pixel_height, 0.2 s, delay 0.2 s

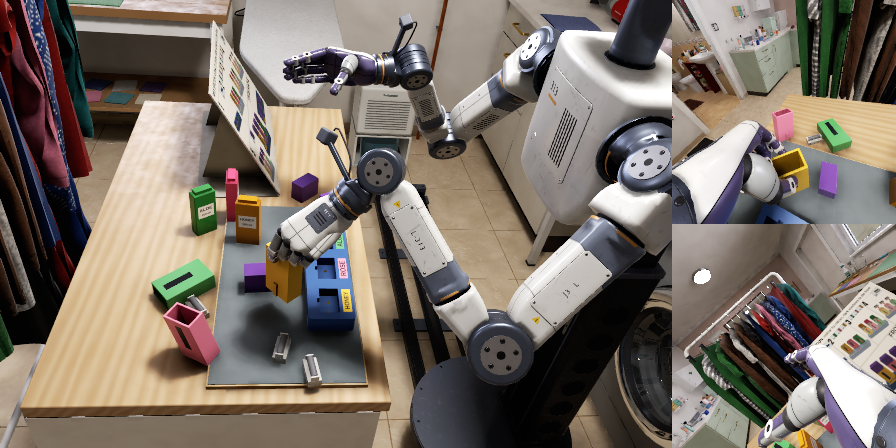R -6 457 1012, -64 13 -76, -77 -9 63, 96, tips 15 -12 123, 21 106 124, 4 106 125, -13 107 122, -28 104 102. L -31 636 710, -31 91 29, 69 1 72, 17, tips 15 -25 124, 15 -68 125, 6 -45 63, -10 -43 56, -22 -42 51. Base. Camera 796, 5 62 78, 100 -9 0

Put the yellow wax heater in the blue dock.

R311076339 L308249165500536500485t502484496i502517495m500500500r500501500l501500500
